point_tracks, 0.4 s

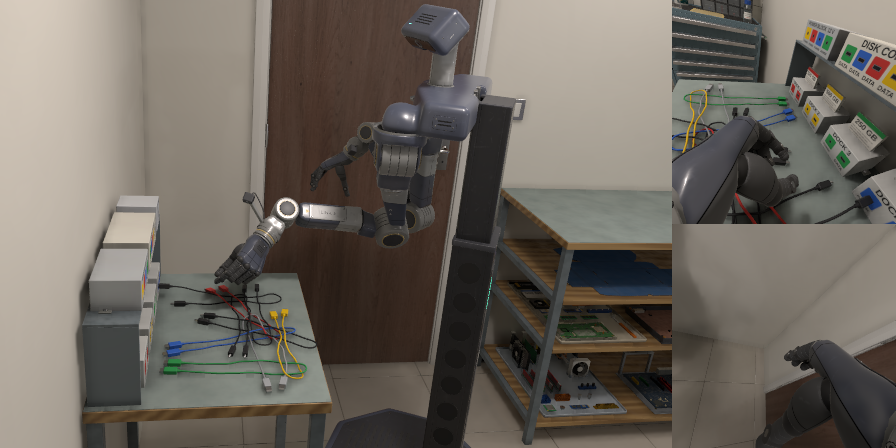R -19 -111 2239, -8 93 36, -95 -18 26, 96, tips 15 -12 123, 21 106 124, 4 106 125, -13 107 122, -28 104 102. L -288 129 1682, -79 60 12, -15 -37 92, 11, tips 15 -29 124, 15 -65 125, 6 -44 74, -10 -40 66, -21 -39 59. Base. Camera 834, 8 -93 -36
0: (331.9, 153.9, 2.196)
1: (346.0, 192.1, 2.224)
2: (312.5, 186.3, 2.254)
3: (0.015, -0.012, 0.123)
4: (0.021, 0.106, 0.124)
5: (0.004, 0.106, 0.125)
6: (-0.013, 0.107, 0.122)
7: (-0.028, 0.104, 0.102)
10: (255.9, 246.0, 1.668)
11: (218.3, 272.4, 1.696)
12: (218.2, 277.9, 1.668)
13: (0.015, -0.029, 0.124)
14: (0.015, -0.065, 0.125)
15: (0.006, -0.044, 0.074)
16: (-0.010, -0.040, 0.066)
17: (-0.021, -0.039, 0.059)
base: (0.000, 0.000, 0.000)

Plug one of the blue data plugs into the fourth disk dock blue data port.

0: (332.0, 153.9, 2.196)
1: (346.1, 192.1, 2.224)
2: (312.6, 186.3, 2.254)
10: (262.0, 263.5, 1.623)
11: (227.6, 293.0, 1.660)
12: (226.9, 298.9, 1.632)
